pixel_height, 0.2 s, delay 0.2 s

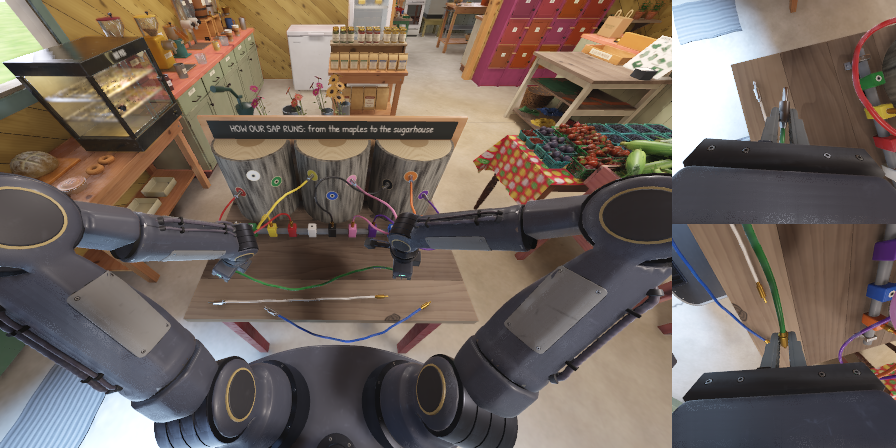R 196 614 330, 16 98 10, 18 -13 98, 12. L -322 609 334, -47 86 17, 35 0 94, 13. Base. Head 0 50. Camera 772, 0 77 64, 100 0 0

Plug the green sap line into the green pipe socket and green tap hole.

R399269158500500500489 L229267163500500500487 B500592500
